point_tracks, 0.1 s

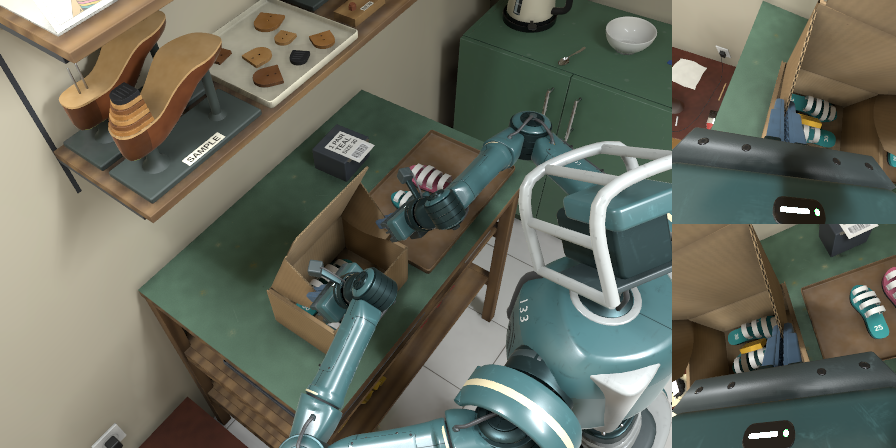R 103 -4 1347, -48 11 87, 69 -57 45, 3. L -41 140 1240, -52 14 85, 56 -69 45, 3. Base. Camera 1250, -9 -63 -77
0: (415.9, 214.2, 1.243)
1: (379.5, 224.0, 1.342)
2: (386.4, 218.1, 1.352)
10: (346.4, 291.0, 1.138)
11: (317.6, 289.4, 1.245)
12: (311.0, 297.9, 1.235)
base: (0.000, 0.000, 0.000)

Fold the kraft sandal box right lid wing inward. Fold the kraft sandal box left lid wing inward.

0: (426.7, 226.7, 1.261)
1: (385.1, 230.7, 1.354)
2: (391.9, 223.9, 1.365)
10: (353.7, 309.6, 1.152)
11: (323.9, 296.6, 1.259)
12: (311.1, 311.6, 1.241)
